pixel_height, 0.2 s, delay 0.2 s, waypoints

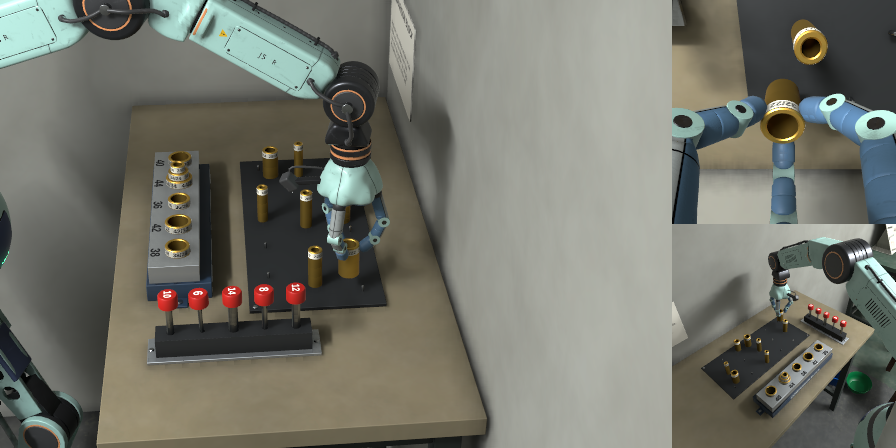R 30 943 1413, 0 100 0, 41 0 91, 28, tips 0 -23 146, 18 11 147, -19 11 146. Base. Camera 1028, 1 54 84, 100 -1 0

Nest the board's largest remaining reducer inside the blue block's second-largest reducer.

R335216128500500500486t500506498i491495496m507496497 B499500500
